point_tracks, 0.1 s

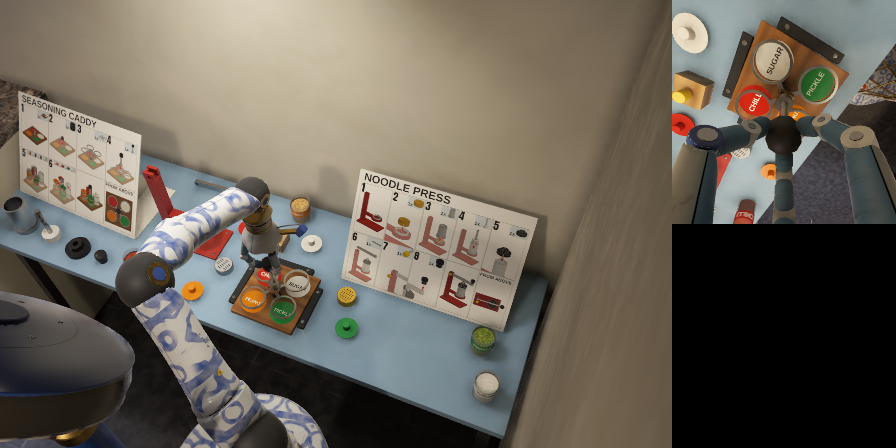R -159 91 1561, 5 60 80, -44 73 -52, 27, tips 0 -22 146, 19 11 145, -18 10 145. Base. Camera 2195, -5 -61 -79
0: (259.9, 231.5, 1.465)
1: (272.2, 254.3, 1.573)
2: (262.4, 269.4, 1.549)
3: (0.000, -0.022, 0.146)
4: (0.019, 0.011, 0.145)
5: (-0.018, 0.010, 0.145)
base: (0.000, 0.000, 0.000)

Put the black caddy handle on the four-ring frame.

0: (260.3, 231.5, 1.466)
1: (271.0, 256.7, 1.570)
2: (264.4, 267.0, 1.553)
3: (0.000, -0.009, 0.140)
4: (0.004, 0.002, 0.137)
5: (-0.004, 0.000, 0.137)
